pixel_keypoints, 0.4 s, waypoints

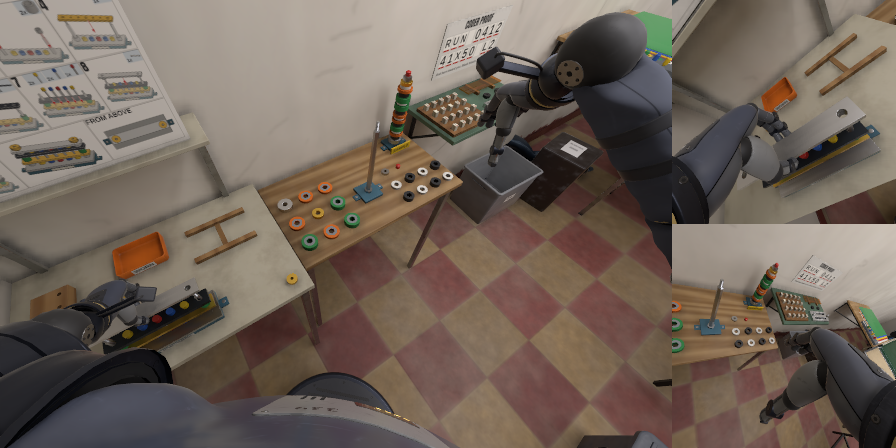R 294 -162 521, 0 58 82, 18 -80 57, 96, tips 15 -12 123, 21 106 124, 4 106 125, -13 107 122, -28 104 102. L -410 182 571, 0 58 82, 53 69 -49, 30, tips 15 -25 124, 23 -69 125, 6 -69 125, -10 -43 56, -22 -42 51. Base. Camera 1521, 0 -57 -82

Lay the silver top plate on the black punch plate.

R686277499 L271599521310641524308620511t503468488i499518494m500516494r501501500l500500500 B499500500
